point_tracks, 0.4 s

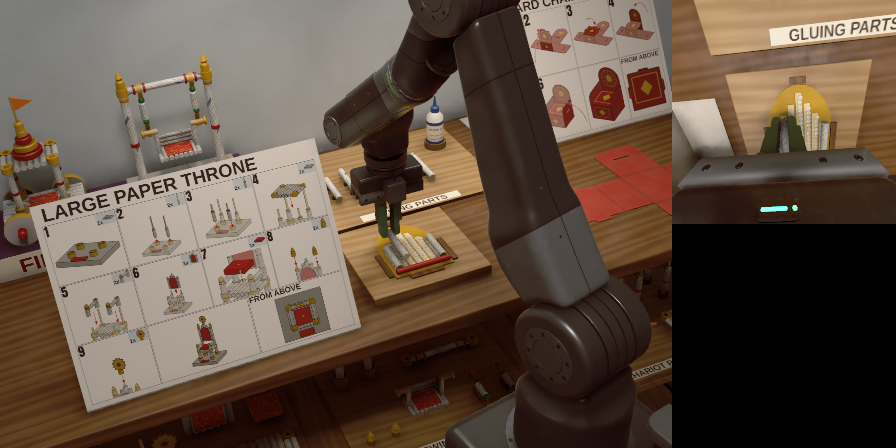R 90 6 1377, 8 82 57, 94 -25 24, 11. Base. Camera 1628, -8 -82 -56
0: (385.1, 166.1, 1.309)
1: (379.7, 229.1, 1.373)
2: (396.4, 224.5, 1.380)
base: (0.000, 0.000, 0.000)

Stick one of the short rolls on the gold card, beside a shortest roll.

0: (385.5, 175.5, 1.316)
1: (380.9, 237.5, 1.380)
2: (396.0, 233.2, 1.387)
